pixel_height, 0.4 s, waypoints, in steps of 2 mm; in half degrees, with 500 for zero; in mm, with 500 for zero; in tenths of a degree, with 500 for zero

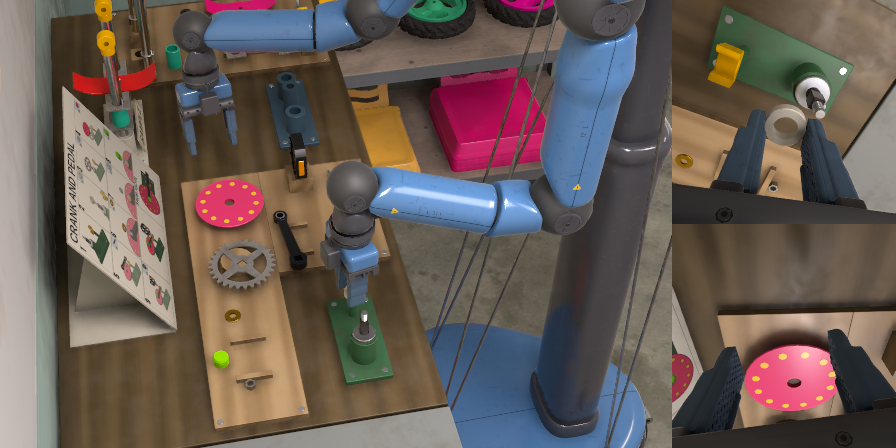R -246 1379 1598, 8 98 -19, 93 0 36, 68. L 11 1326 1178, -1 100 1, 40 1 -92, 30. Base. Camera 2295, -1 71 71, 100 1 0

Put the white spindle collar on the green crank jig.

R211140458 L360303481499500500494 B500500500
